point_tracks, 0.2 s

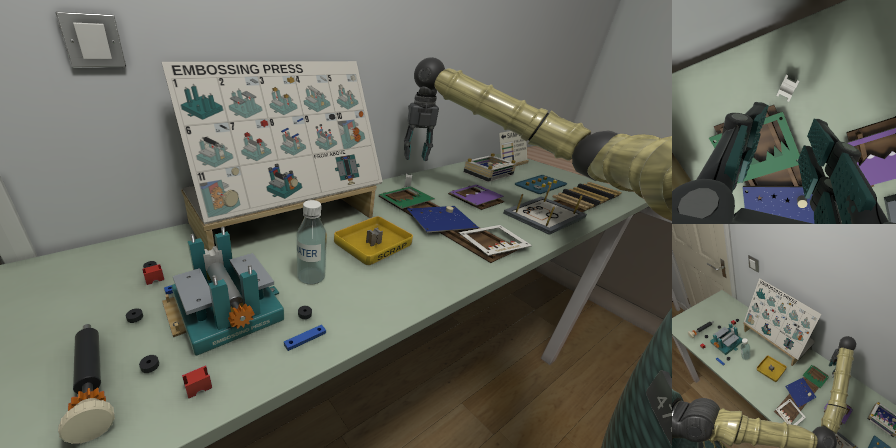R 256 -227 1094, -5 88 48, 100 8 -4, 44. Base. Camera 458, 5 -87 -49
0: (421.9, 112.9, 1.036)
1: (405.4, 151.0, 1.095)
2: (425.5, 152.4, 1.092)
base: (0.000, 0.000, 0.000)

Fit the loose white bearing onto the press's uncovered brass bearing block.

0: (420.8, 120.9, 1.069)
1: (404.7, 156.9, 1.133)
2: (424.4, 159.1, 1.123)
